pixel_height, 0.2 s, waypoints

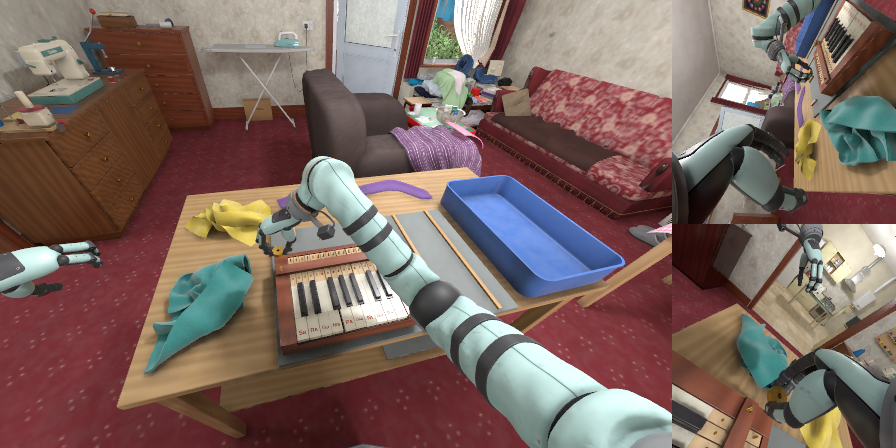R -110 404 338, -5 100 -1, -100 -5 -4, 18, tips 13 24 104, 18 54 105, 3 54 105. L -395 331 217, -20 87 46, -64 24 -73, 42, tips 10 -12 104, 18 -67 105, 3 -67 105. Base. Head -12 33. Camera 547, 3 69 73, 100 -4 0

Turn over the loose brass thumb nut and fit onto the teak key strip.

R279257117500500500485t500507498i499496498m500498500 L074274216500500500499t500500500i500499499m500499500 E501500
